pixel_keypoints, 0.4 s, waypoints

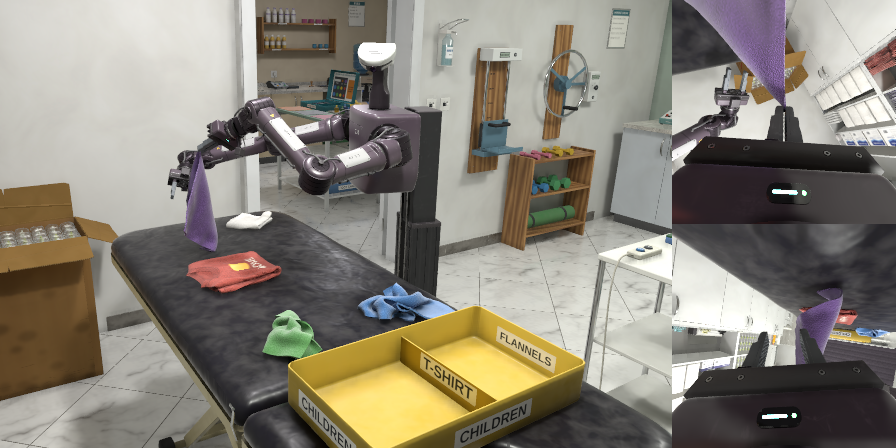R -566 -99 2206, 4 70 -71, 95 18 24, 44. L -435 -246 1970, -83 37 42, -54 -31 -78, 2. Base. Camera 1576, 2 -95 -31

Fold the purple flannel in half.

R349426500 L394362500365385502368387498 B500500500
